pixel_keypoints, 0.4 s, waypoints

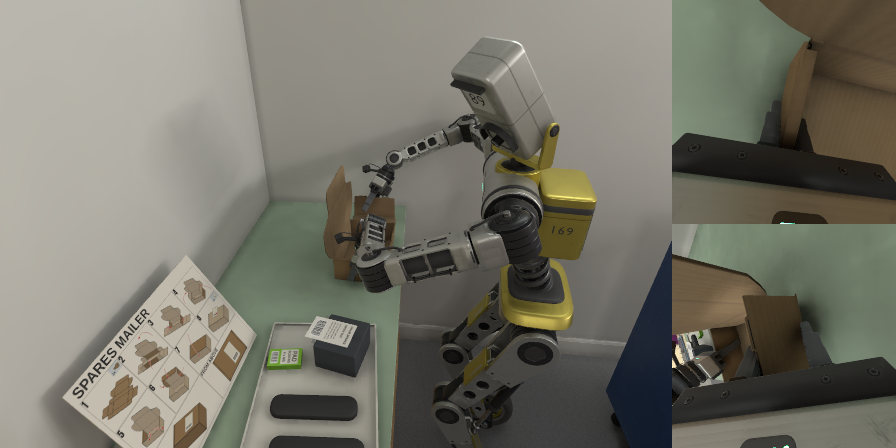R 112 -56 1545, -50 86 5, 24 8 97, 41. L 51 166 1346, -29 77 56, 24 -51 83, 10. Base. Camera 1641, -5 -85 -52

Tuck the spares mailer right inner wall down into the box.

R545435500528475493531479503 L527535502516573499514578505
